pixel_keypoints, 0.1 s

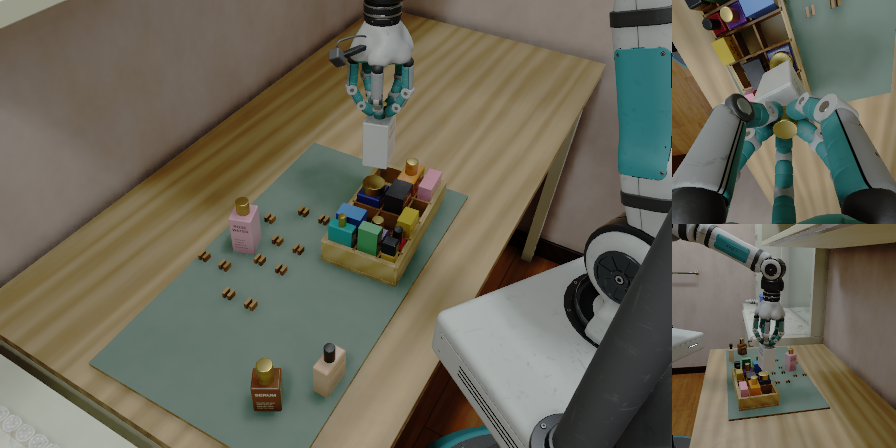R 75 -199 1019, 2 78 62, 19 -61 77, 17, tips 0 -15 146, 16 -5 146, 10 14 145, -10 14 146, -15 -5 146. Base. Camera 1545, 1 -73 -69

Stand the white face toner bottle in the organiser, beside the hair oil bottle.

R552235543548336547551328534t500524483i469510475m481473476r520472474l532511474 B500500500
